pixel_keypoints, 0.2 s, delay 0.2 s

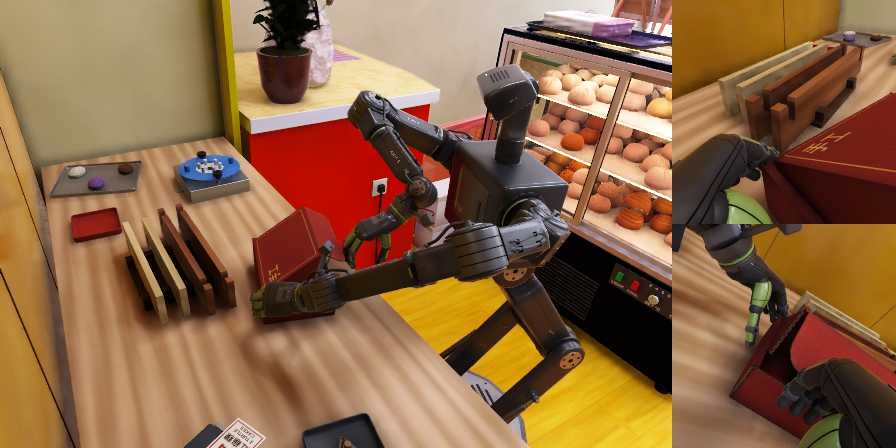R 73 97 1195, -18 88 43, -96 -6 -27, 51, tips 15 14 124, 21 79 125, 4 82 125, -13 80 122, -27 81 109. L -123 182 1131, -3 39 92, 99 15 -3, 96, tips 15 10 124, 20 -109 123, 4 -105 125, -12 -105 122, -28 -102 104. Base. Camera 820, 3 -85 -52

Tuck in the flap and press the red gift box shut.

R534508511534572510506567505t500500500i500500500m501506500r500500500l500501500 L445593505470620504428609505t500500500i502518505m500500500r500500500l500499500 B500500500
